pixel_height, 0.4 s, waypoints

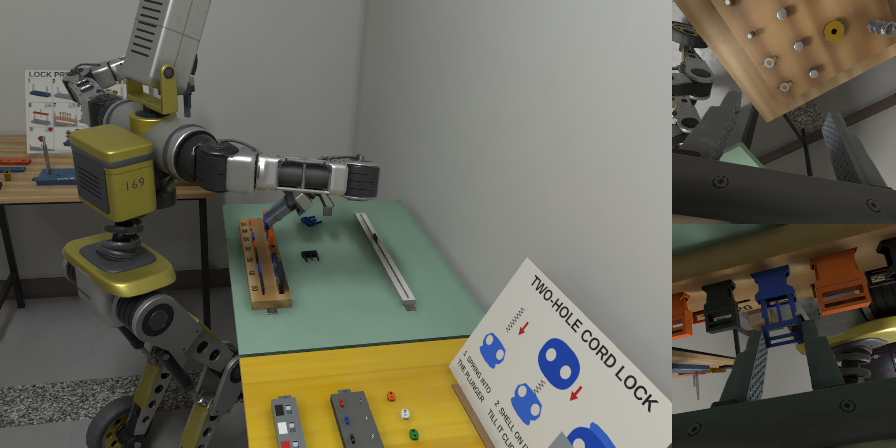R -129 703 1398, -74 65 -16, 21 0 -98, 31. L -465 566 1810, 0 100 0, 53 0 85, 70. Base. Camera 790, 3 45 89, 100 -7 0

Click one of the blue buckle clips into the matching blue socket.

R272219081496500519469 L177115224500500500500 B500500500
